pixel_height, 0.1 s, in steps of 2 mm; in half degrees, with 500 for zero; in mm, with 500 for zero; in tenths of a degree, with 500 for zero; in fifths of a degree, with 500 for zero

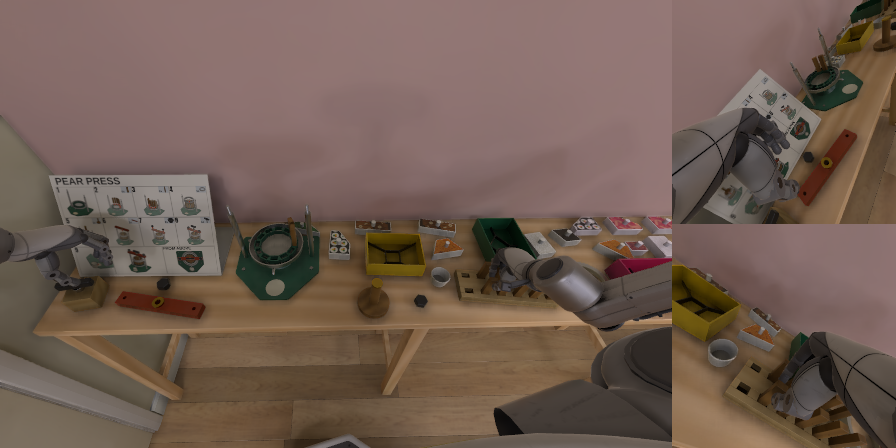R 409 664 402, 0 100 7, 10 -7 99, 7, tips 16 33 134, 17 66 136, 7 47 80, -11 43 71. L -530 541 350, 0 100 0, -48 0 -87, 48, tips 13 -18 134, 24 -83 136, 6 -83 135, -11 -84 131. Base. Head -15 48. Camera 1598, 0 75 67, 100 0 0

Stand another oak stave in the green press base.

R493279466500500500495t501503501i501495500m499500500r500500500 L089269529500500500501t500500500i500500500m500500500r500499500 B500500500 E501500
